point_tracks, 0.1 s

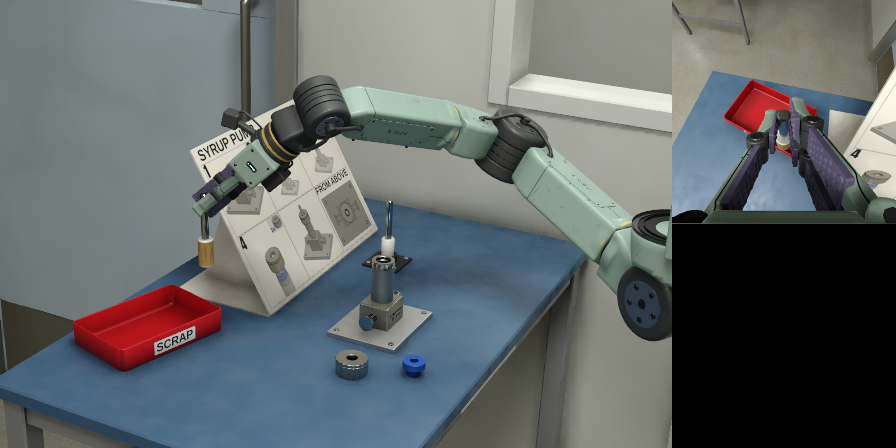R -195 -32 1693, -72 54 44, 27 -37 89, 11. Camera 852, 2 -92 -38
0: (260.1, 156.8, 1.640)
1: (201.8, 205.4, 1.679)
2: (209.5, 198.2, 1.707)

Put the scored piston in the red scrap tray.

0: (227.8, 173.9, 1.645)
1: (170.4, 220.7, 1.686)
2: (175.3, 215.9, 1.704)
